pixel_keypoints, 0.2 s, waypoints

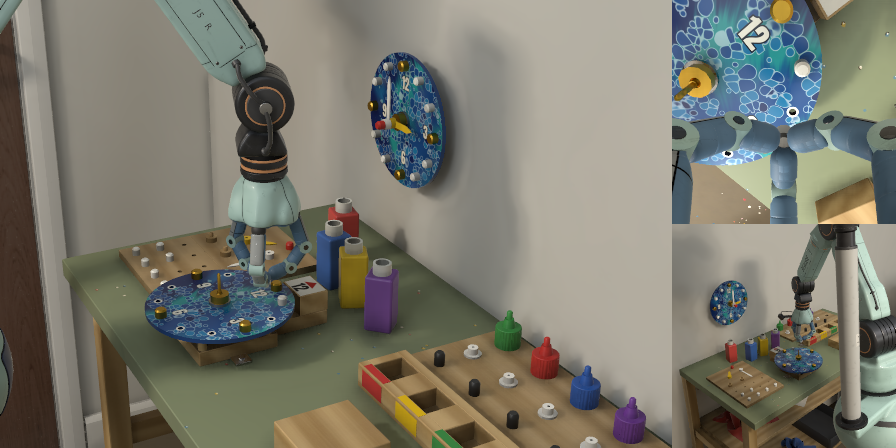R -92 73 1476, -1 91 41, 78 26 -56, 7, tips 0 -12 132, 10 6 132, -9 5 132. Base. Camera 779, 1 -91 -41

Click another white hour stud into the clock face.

R433483500429603498440610501t500506496i490494493m509494493 B500500500
